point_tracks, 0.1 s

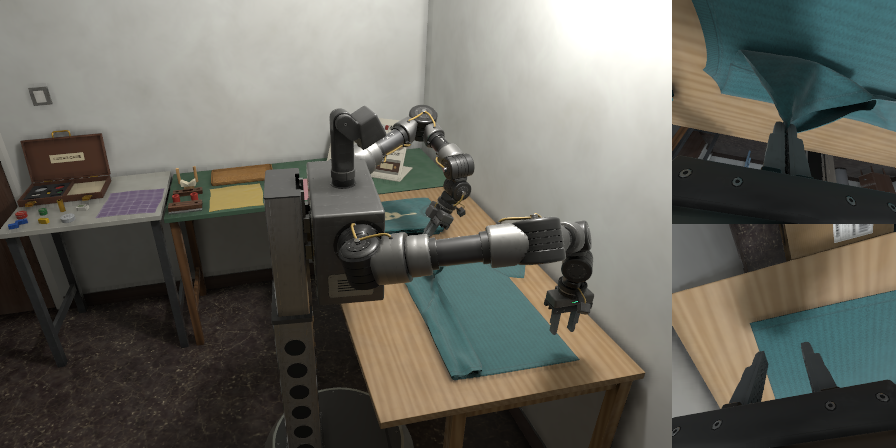R 619 284 1379, 3 88 48, -98 12 -15, 42. L 311 48 1767, -46 82 34, 19 47 -86, 2. Base. Camera 1044, -4 -88 -48
0: (569.7, 291.2, 1.321)
1: (571.7, 325.1, 1.383)
2: (551.0, 328.5, 1.374)
10: (442.2, 208.2, 1.726)
11: (425.0, 238.2, 1.758)
12: (422.9, 235.1, 1.777)
base: (0.000, 0.000, 0.000)

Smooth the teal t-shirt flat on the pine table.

0: (569.8, 291.4, 1.321)
1: (571.8, 325.3, 1.383)
2: (551.1, 328.7, 1.374)
10: (442.1, 208.2, 1.725)
11: (424.9, 238.1, 1.757)
12: (422.7, 235.1, 1.776)
